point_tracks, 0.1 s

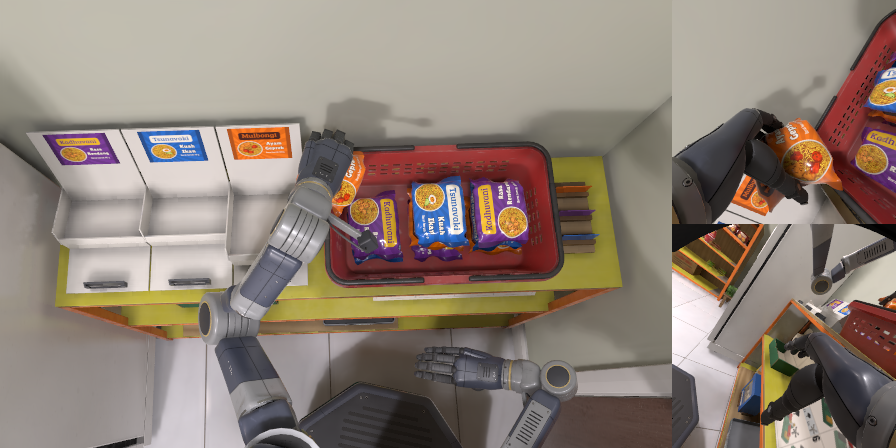R 223 317 1296, -49 15 86, -86 -25 -45, 96, tips 15 -12 123, 21 106 124, 4 106 125, -13 107 122, -28 104 102. L -9 -97 1068, -8 -6 99, -41 91 2, 80, tips 15 15 122, 21 -81 125, 4 -78 125, -13 -74 122, -27 -80 109. Base. Camera 2061, 0 -26 -96
0: (480.9, 377.3, 1.193)
1: (462.3, 377.6, 1.322)
2: (419.1, 370.1, 1.270)
3: (0.015, -0.012, 0.123)
4: (0.021, 0.106, 0.124)
5: (0.004, 0.106, 0.125)
6: (-0.013, 0.107, 0.122)
7: (-0.028, 0.104, 0.102)
10: (335.8, 164.6, 0.948)
11: (318.0, 193.0, 1.069)
12: (341.9, 140.3, 1.067)
13: (0.015, 0.015, 0.122)
14: (0.021, -0.081, 0.125)
15: (0.004, -0.078, 0.125)
16: (-0.013, -0.074, 0.122)
17: (-0.027, -0.080, 0.109)
base: (0.000, 0.000, 0.000)

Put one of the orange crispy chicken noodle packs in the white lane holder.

10: (330.2, 171.0, 0.948)
11: (309.3, 184.6, 1.069)
12: (334.1, 142.6, 1.061)
13: (0.015, 0.007, 0.125)
14: (0.021, -0.076, 0.126)
15: (0.004, -0.077, 0.125)
16: (-0.013, -0.073, 0.121)
17: (-0.027, -0.079, 0.109)
